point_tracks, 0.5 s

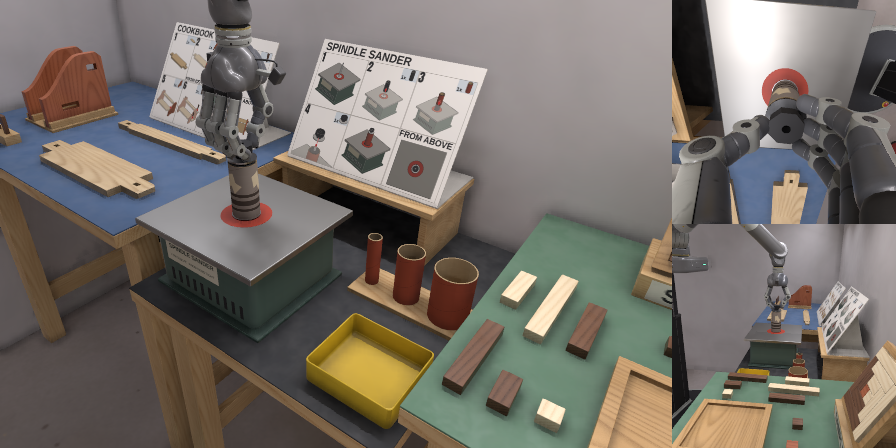R -175 -154 918, -3 85 53, -58 42 -70, 36, tips 0 -28 176, 30 23 177, 0 31 179, -30 22 178. Camera 1399, 3 -85 -53
0: (235.7, 75.7, 0.854)
1: (251.3, 136.2, 0.937)
2: (230.0, 145.2, 0.898)
3: (0.000, -0.028, 0.176)
4: (0.030, 0.023, 0.177)
5: (0.000, 0.031, 0.179)
6: (-0.030, 0.022, 0.178)

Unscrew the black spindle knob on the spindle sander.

0: (235.1, 76.2, 0.854)
1: (258.0, 137.7, 0.933)
2: (222.0, 144.6, 0.901)
3: (0.000, -0.038, 0.176)
4: (0.030, 0.033, 0.178)
5: (0.000, 0.037, 0.179)
6: (-0.030, 0.034, 0.178)
